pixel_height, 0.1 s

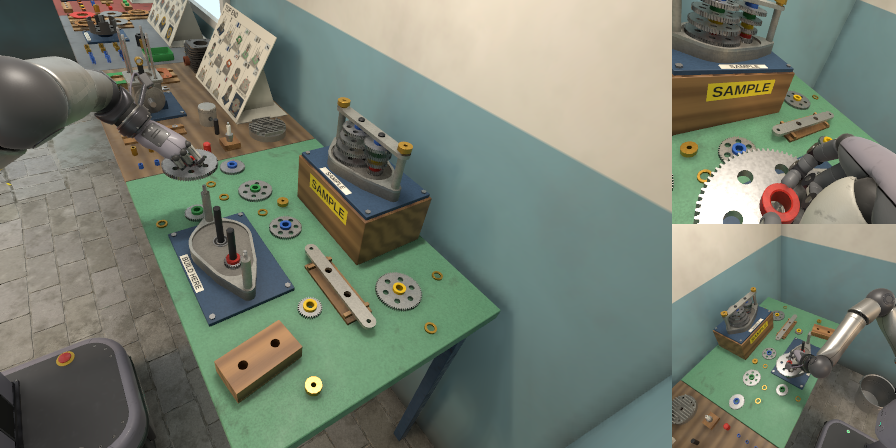R -256 458 669, 22 89 40, 87 1 -49, 13, tips 14 23 91, 15 57 92, 5 38 53, -8 36 47. Base. Camera 636, 7 67 74, 99 -10 0

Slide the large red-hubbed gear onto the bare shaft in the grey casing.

R204178177499502500487t502515493i502485493m500500500r500500500 B500500500
